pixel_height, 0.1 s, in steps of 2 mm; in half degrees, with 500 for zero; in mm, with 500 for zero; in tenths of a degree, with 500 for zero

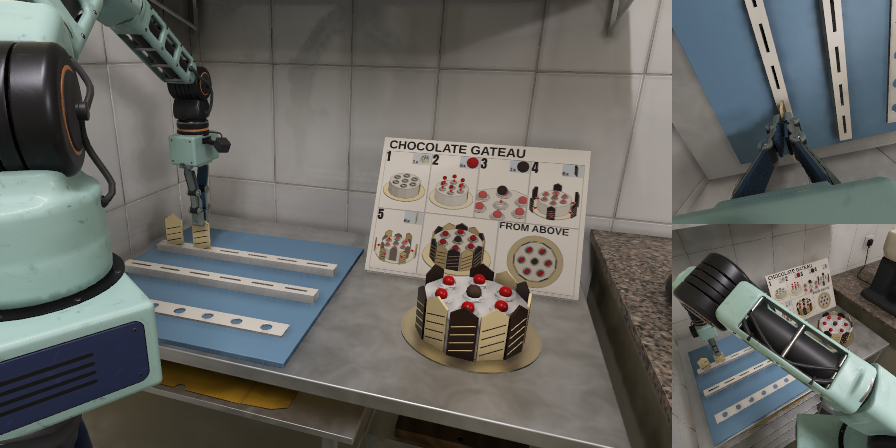R -290 351 1033, 0 100 1, -30 1 -95, 3. Base. Camera 1251, 1 33 94, 100 -2 0

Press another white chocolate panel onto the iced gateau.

R199215450500500500497 B500500500
